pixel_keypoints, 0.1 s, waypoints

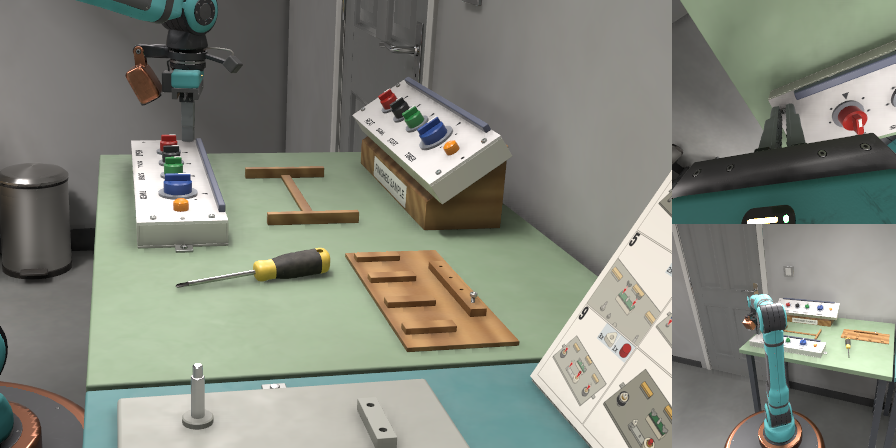R -270 -165 1738, -4 95 31, 5 31 -95, 8. Base. Camera 448, 4 -95 -31

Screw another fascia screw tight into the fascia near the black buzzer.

R352266500356363497349366502 B500500500
